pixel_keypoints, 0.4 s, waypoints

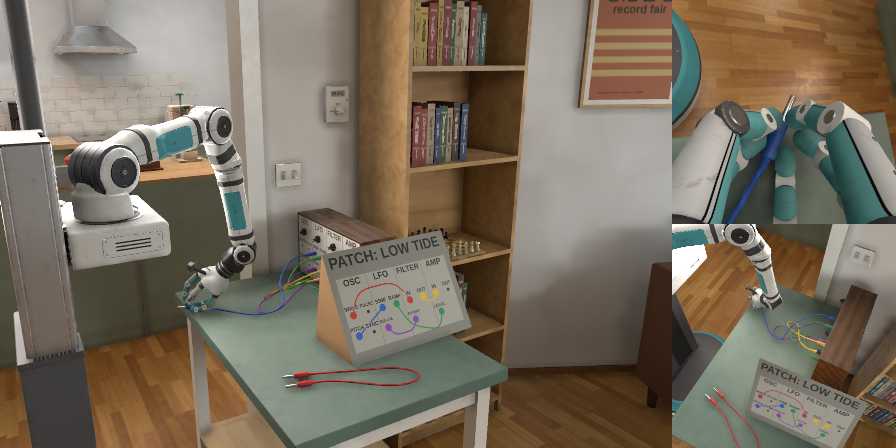R -458 246 1781, -71 65 25, 30 -3 95, 20, tips 0 -15 147, 15 -5 147, 9 13 147, -12 20 146, -22 -8 146. Base. Camera 735, -1 -96 -27

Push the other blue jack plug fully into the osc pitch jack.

R380581501353618503358616498t500500500i500500500m501500500r503493500l503502500
